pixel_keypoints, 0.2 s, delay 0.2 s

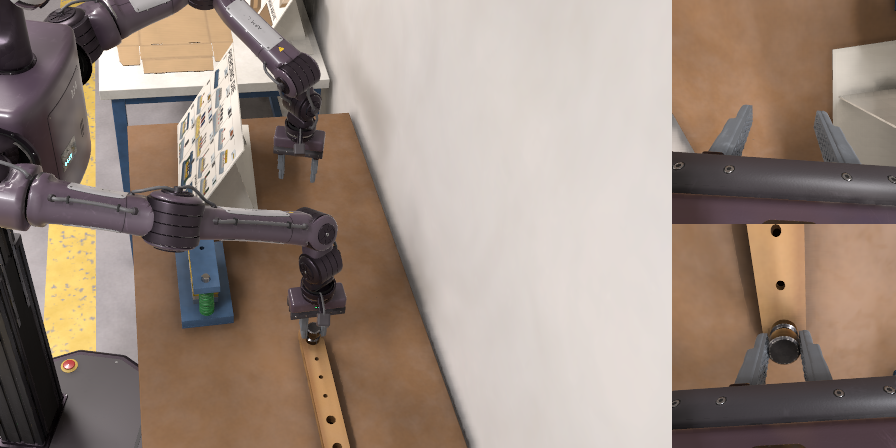R -47 222 1685, -8 71 70, -97 9 -21, 29. L -90 -115 1884, -8 71 70, -99 -12 0, 62. Base. Camera 1401, 8 -71 -70

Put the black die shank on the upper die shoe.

R479584491479640489469642493 L463364500
